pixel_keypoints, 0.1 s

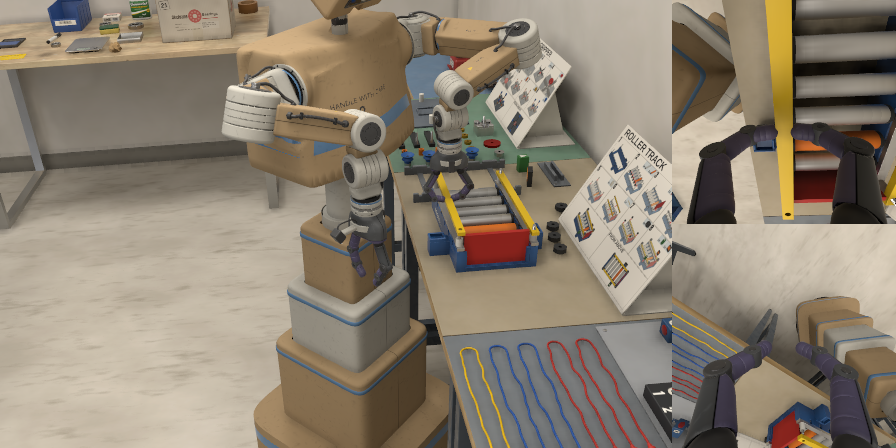R 66 101 1432, 6 86 50, -63 -36 69, 27, tips 0 -22 146, 0 21 147. L 285 -56 1837, 5 85 52, 100 -8 3, 12, tips 0 15 129, 0 -14 130. Base. Camera 995, -5 -86 -50

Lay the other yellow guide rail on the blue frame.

R530496500541582499523566502t500500500 L611403502614465501606466502t500486491i500522485
